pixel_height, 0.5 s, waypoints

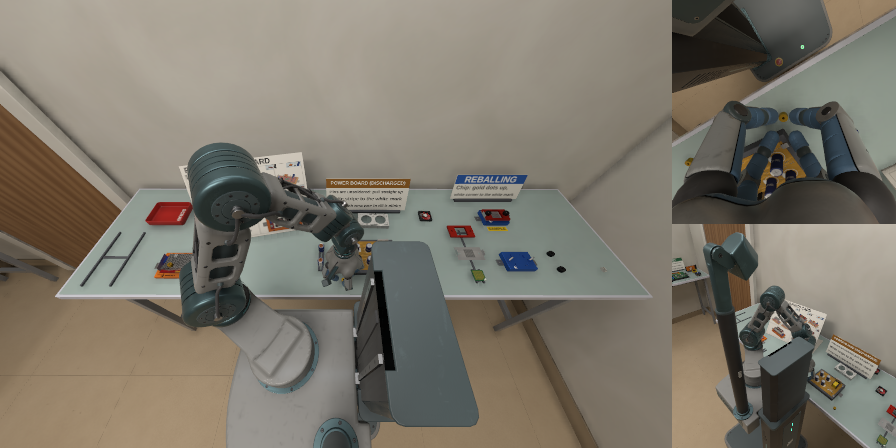R 23 693 324, 0 100 0, -26 0 97, 28, tips 0 -24 157, 23 0 158, 0 23 158, -23 0 157. Base. Head -90 52. Camera 746, 0 79 62, 100 0 0

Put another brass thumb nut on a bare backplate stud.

R343278017500500500499t500500500i500500500m500500500r499500500 B500500500
